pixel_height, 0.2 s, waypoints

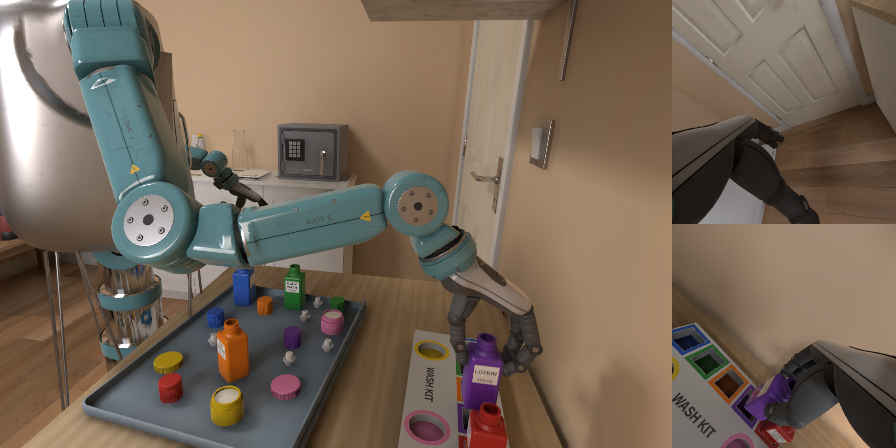R 191 292 424, 0 100 1, 99 0 -16, 33, tips 15 22 124, 21 69 126, 4 70 125. L -275 375 1274, 0 100 0, -93 0 -38, 96, tips 15 12 123, 21 -106 124, 4 -106 125. Base. Camera 419, 1 28 96, 100 -2 0

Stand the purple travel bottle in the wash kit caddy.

R486370106499511500486t501520495i500487497m500493498 L250221044 B500500500
